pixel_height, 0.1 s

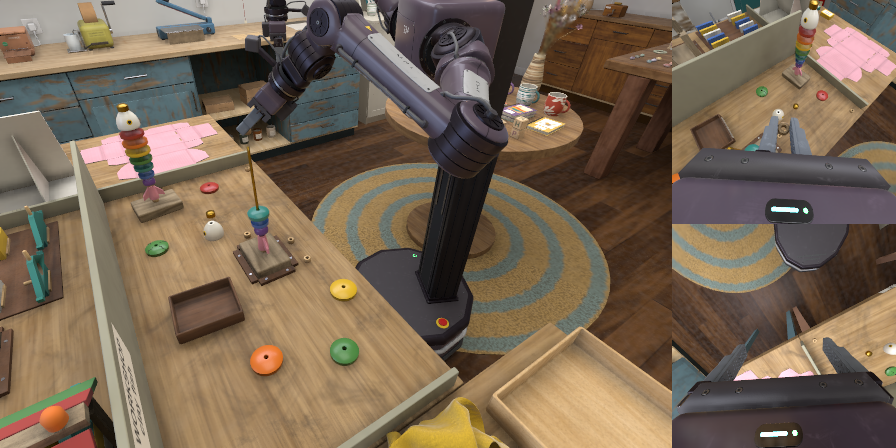R -172 317 1225, -1 100 0, 12 0 -99, 110. L -186 316 738, -69 70 16, 22 0 98, 16. Camera 626, 0 61 79, 100 0 0

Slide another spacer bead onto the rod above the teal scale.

R279062308500500500500 L244126326500500500496
